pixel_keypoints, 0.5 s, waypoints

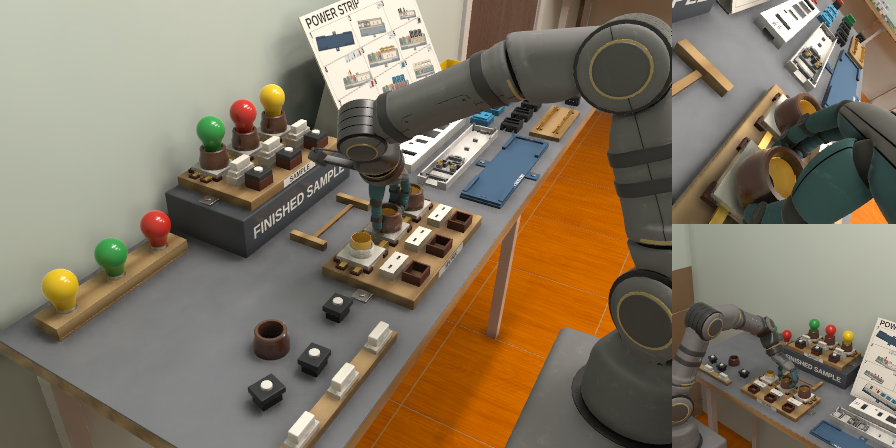R 80 -12 990, -1 84 54, 56 -44 70, 41, tips 13 12 105, 20 65 105, 5 66 105. Base. Camera 578, 0 -84 -54

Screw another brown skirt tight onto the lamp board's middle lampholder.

R554385501536490519564486482t501508499i499495499m500496499 B500500500
